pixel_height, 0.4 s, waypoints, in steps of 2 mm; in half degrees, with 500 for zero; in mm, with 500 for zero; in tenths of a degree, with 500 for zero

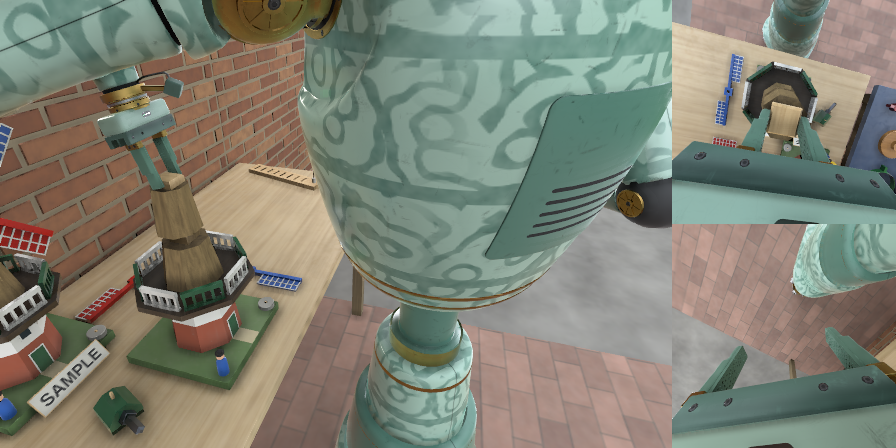R 377 443 749, 1 100 -1, -88 0 -47, 110. L -303 270 618, 25 97 -6, -28 1 -96, 39. Base. Camera 1402, 0 51 86, 100 1 0

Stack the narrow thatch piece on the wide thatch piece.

R501220480501500501500 L168179562501500500490 B500500500
